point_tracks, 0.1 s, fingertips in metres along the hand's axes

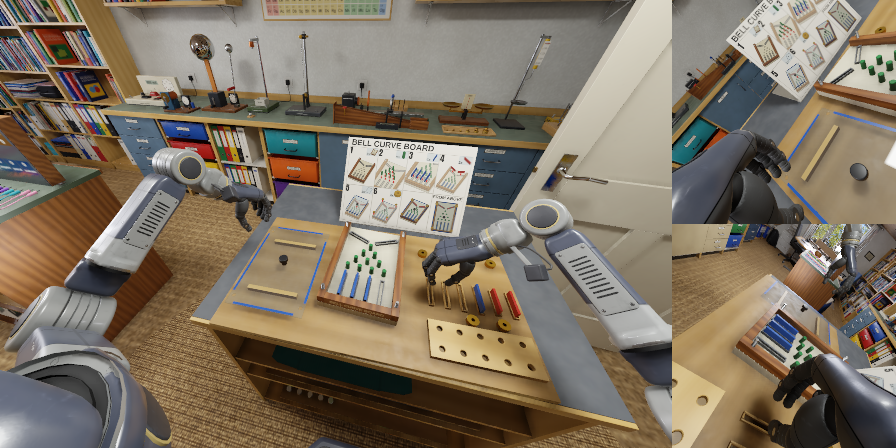R 253 135 560, -5 75 65, -96 -21 17, 20, tips 15 29 124, 23 64 125, 6 64 126, -10 41 66, -21 40 59. L -218 -6 640, 0 76 65, -60 52 -61, 39, tips 15 -20 124, 21 -74 125, 4 -74 125, -12 -74 122, -28 -76 109. Base. Camera 563, 0 -76 -65
0: (459.9, 244.5, 0.482)
1: (448.7, 281.1, 0.557)
2: (431.4, 277.0, 0.564)
3 thumb: (0.015, 0.029, 0.124)
4 index: (0.023, 0.064, 0.125)
5 middle: (0.006, 0.064, 0.126)
6 ring: (-0.010, 0.041, 0.066)
7 little: (-0.021, 0.040, 0.059)
10: (245.1, 182.9, 0.562)
11: (247.1, 226.6, 0.622)
12: (264.5, 215.5, 0.658)
13 thumb: (0.015, -0.020, 0.124)
14 index: (0.021, -0.074, 0.125)
15 middle: (0.004, -0.074, 0.125)
16 ring: (-0.012, -0.074, 0.122)
17 little: (-0.028, -0.076, 0.109)
base: (0.000, 0.000, 0.000)

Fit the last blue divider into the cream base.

0: (484.5, 247.5, 0.485)
1: (470.6, 283.3, 0.560)
2: (453.0, 279.7, 0.567)
6 ring: (-0.010, 0.040, 0.065)
7 little: (-0.022, 0.040, 0.059)
10: (245.1, 182.7, 0.562)
11: (247.0, 226.4, 0.622)
12: (264.5, 215.3, 0.658)
13 thumb: (0.015, -0.019, 0.124)
17 little: (-0.028, -0.077, 0.109)
